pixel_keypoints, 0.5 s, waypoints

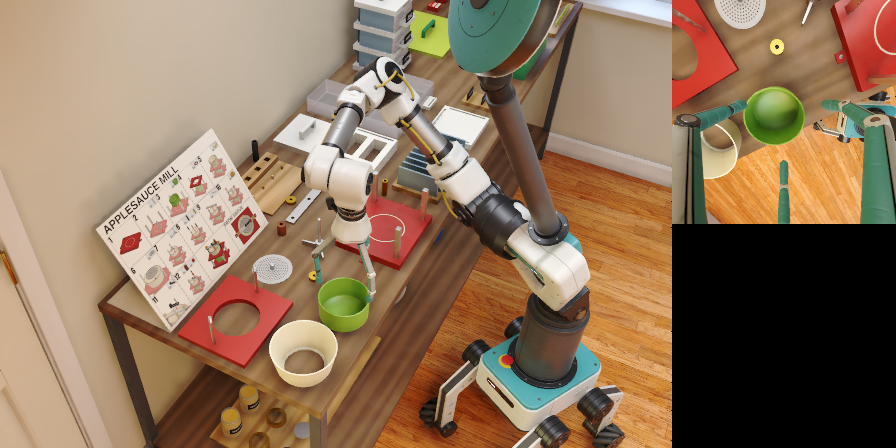R 33 124 1644, 0 72 69, 100 -4 4, 127, tips 0 -70 200, 61 35 200, -61 35 200. Base. Camera 2119, 0 -73 -69

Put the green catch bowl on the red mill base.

R507541505474599505540593505t500501500i500500500m500500500 B500500500
